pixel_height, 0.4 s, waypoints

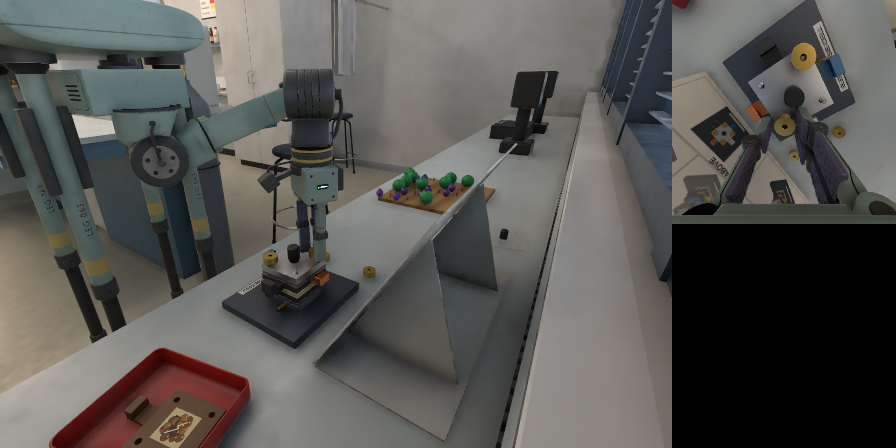R -38 274 508, 0 100 0, -40 0 92, 30. Base. Camera 386, 0 42 91, 100 1 0

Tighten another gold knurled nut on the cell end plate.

R314245111499564501492 B500500500
